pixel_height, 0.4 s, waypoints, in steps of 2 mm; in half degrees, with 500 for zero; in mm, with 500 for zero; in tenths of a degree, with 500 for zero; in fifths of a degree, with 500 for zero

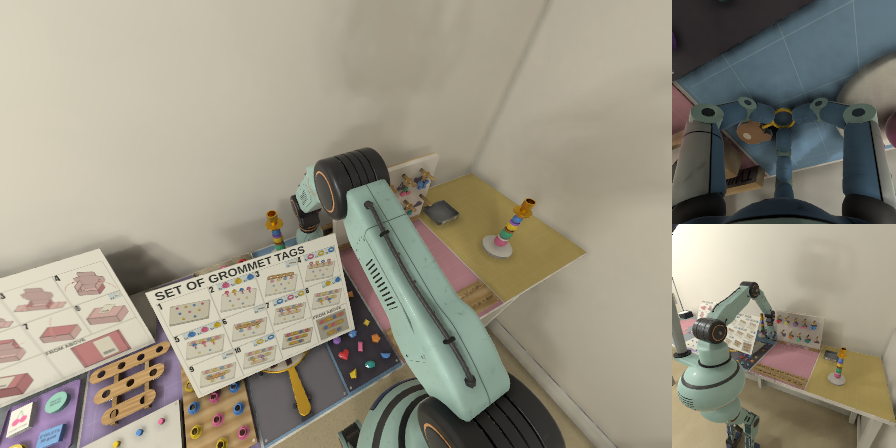R -87 759 554, 1 100 0, -89 1 46, 22, tips 0 -20 132, 16 9 132, -16 9 132. Base. Head -25 47. Camera 1562, 0 73 68, 100 0 0

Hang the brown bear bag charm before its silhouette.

R311252407501499500485t500502499i496498498m503498498 B500500500 E502500
